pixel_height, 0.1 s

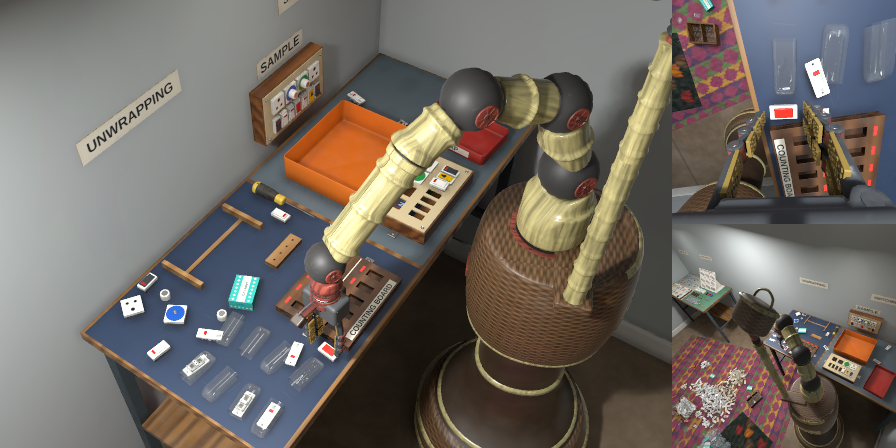R -21 1401 897, 0 100 0, -76 0 65, 56. Base. Camera 1474, 0 75 66, 100 0 0

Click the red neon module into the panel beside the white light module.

R326340070 B500500500
